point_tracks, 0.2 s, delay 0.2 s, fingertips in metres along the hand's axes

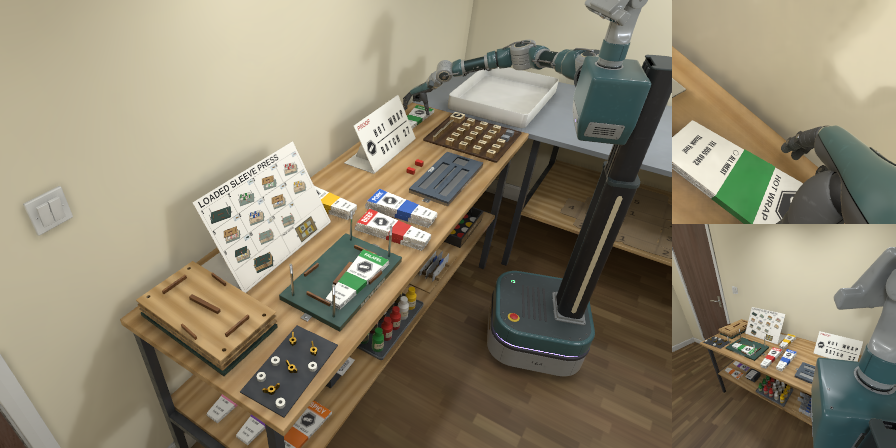R 367 -521 2321, 1 79 61, -86 -31 41, 95, tips 15 -8 124, 24 101 125, 6 102 125, -10 40 66, -22 39 59. Base. Camera 1062, 0 -79 -61
0: (417.8, 83.5, 2.247)
1: (427.2, 111.4, 2.297)
2: (403.9, 106.0, 2.344)
3 thumb: (0.015, -0.008, 0.124)
4 index: (0.024, 0.101, 0.125)
5 middle: (0.006, 0.102, 0.125)
6 ring: (-0.010, 0.040, 0.066)
7 little: (-0.022, 0.039, 0.059)
base: (0.000, 0.000, 0.000)

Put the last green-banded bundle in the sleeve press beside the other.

0: (417.8, 83.6, 2.246)
1: (427.2, 111.6, 2.296)
2: (403.8, 106.1, 2.343)
3 thumb: (0.016, -0.008, 0.124)
6 ring: (-0.010, 0.040, 0.067)
7 little: (-0.021, 0.039, 0.060)
